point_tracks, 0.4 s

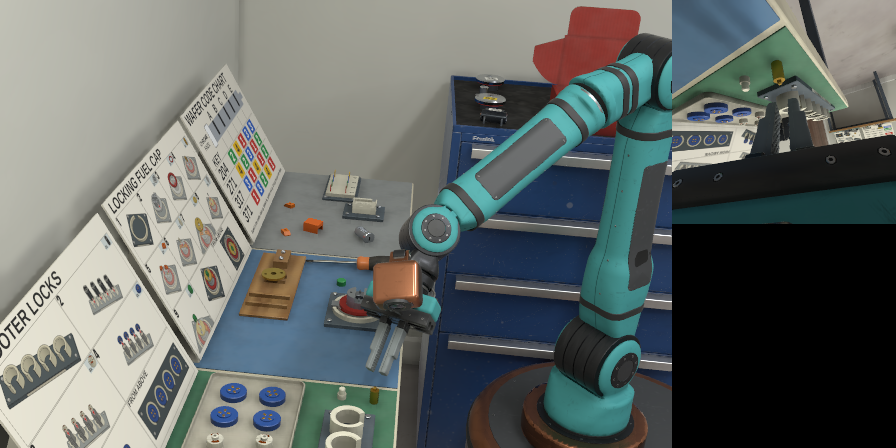R 65 214 1382, -37 88 -30, 88 24 -41, 11. Camera 1627, 5 -91 -41
0: (405.5, 292.5, 1.418)
1: (368.6, 360.6, 1.389)
2: (387.2, 366.8, 1.376)

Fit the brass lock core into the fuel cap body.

0: (402.3, 308.5, 1.423)
1: (365.5, 376.7, 1.394)
2: (383.9, 382.9, 1.381)
